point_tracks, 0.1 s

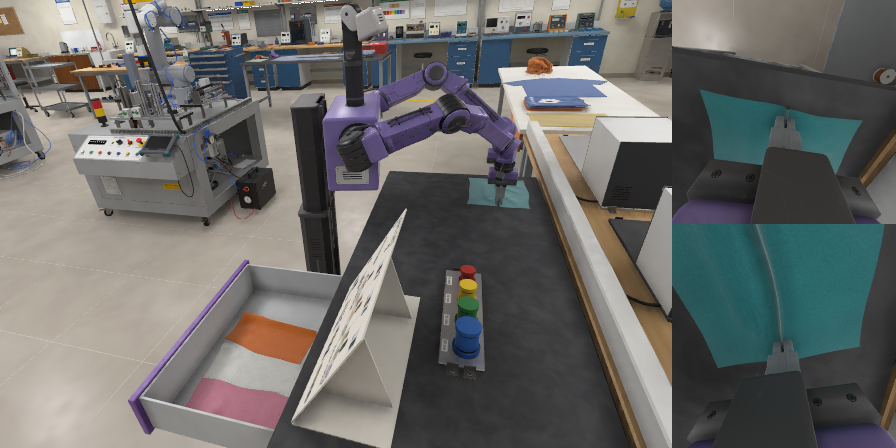R 602 -87 1447, 6 87 50, 95 10 -30, 2. L 662 -187 1613, 7 86 50, 95 9 -30, 2. Base. Camera 1502, -7 -86 -50
0: (502.5, 169.1, 1.388)
1: (494.5, 199.2, 1.451)
2: (501.0, 199.7, 1.444)
10: (499.7, 149.8, 1.553)
11: (498.5, 177.8, 1.610)
12: (492.8, 177.5, 1.616)
base: (0.000, 0.000, 0.000)

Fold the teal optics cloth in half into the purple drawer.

0: (503.2, 163.9, 1.377)
1: (495.4, 194.3, 1.440)
2: (501.3, 194.7, 1.434)
10: (500.3, 144.9, 1.544)
11: (498.8, 173.2, 1.600)
12: (493.6, 173.0, 1.606)
